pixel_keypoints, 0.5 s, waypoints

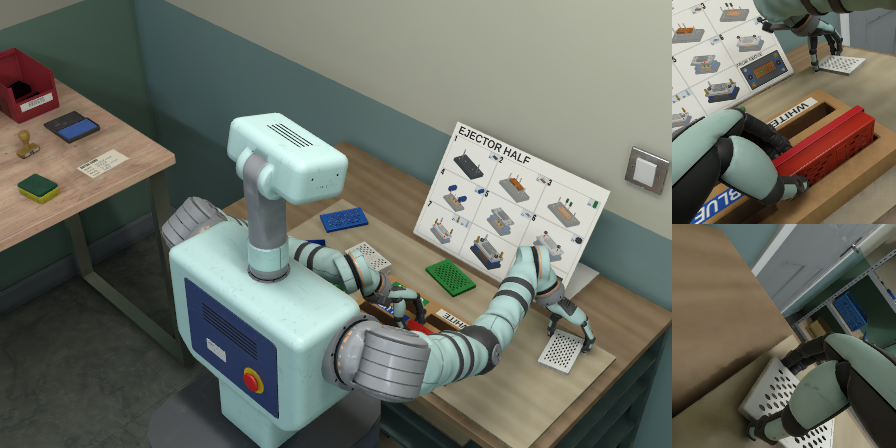R 495 245 1823, 2 79 61, 85 31 -43, 62, tips 13 3 105, 18 77 106, 3 78 105. L 162 216 1780, 27 91 31, -75 40 -52, 19, tips 13 -23 104, 18 -54 106, 3 -54 105. Base. Camera 1353, -2 -78 -62

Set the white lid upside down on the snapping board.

R739600493715652492745670496t501519499i500487500m500495500 L562579501568662500583647502t500501500i500499500m500499500 B500500500
